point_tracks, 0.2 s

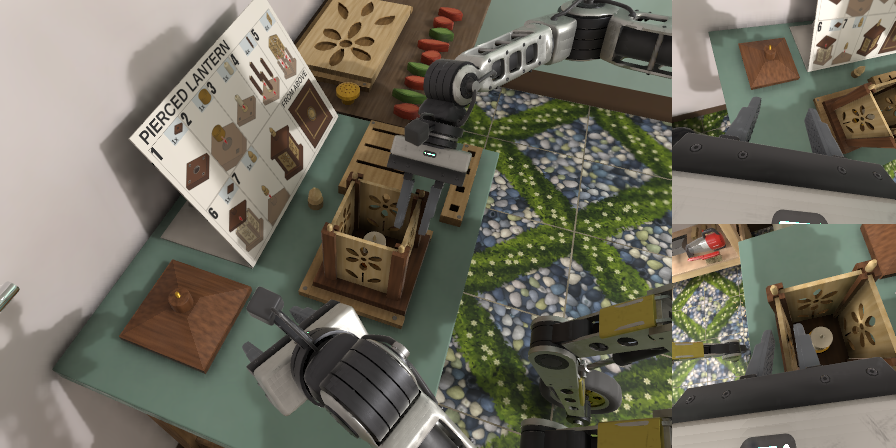R 114 -2 745, -23 95 23, -93 -28 23, 26. L -69 128 576, -46 -1 89, 75 -54 38, 58. Base. Camera 746, -2 -60 -80
0: (433.1, 143.5, 0.718)
1: (425.9, 226.3, 0.740)
2: (396.2, 217.6, 0.750)
10: (319.8, 359.3, 0.469)
11: (301.5, 312.6, 0.591)
12: (248.1, 354.2, 0.561)
base: (0.000, 0.000, 0.000)

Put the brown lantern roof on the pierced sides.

0: (438.3, 124.4, 0.698)
1: (430.5, 210.0, 0.720)
2: (399.9, 201.2, 0.731)
10: (320.2, 359.6, 0.469)
11: (301.9, 312.8, 0.591)
12: (248.4, 354.4, 0.561)
